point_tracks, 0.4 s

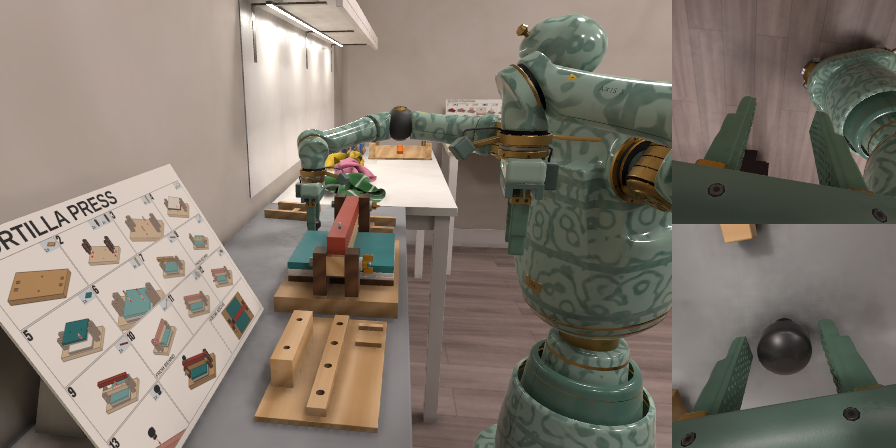R -60 2 1286, 0 96 29, -12 28 -95, 54. L 256 23 684, 2 96 28, 26 -28 92, 44. Base. Camera 397, -1 -96 -29
0: (312.2, 180.0, 1.251)
1: (314.9, 220.1, 1.321)
2: (310.3, 228.0, 1.250)
10: (521.6, 155.2, 0.649)
11: (511.7, 232.3, 0.713)
12: (515.6, 246.3, 0.654)
base: (0.000, 0.000, 0.000)

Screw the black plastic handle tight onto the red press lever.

0: (312.5, 181.5, 1.252)
1: (315.2, 221.5, 1.322)
2: (310.6, 229.4, 1.251)
10: (521.8, 155.1, 0.649)
11: (511.8, 232.2, 0.713)
12: (515.8, 246.2, 0.653)
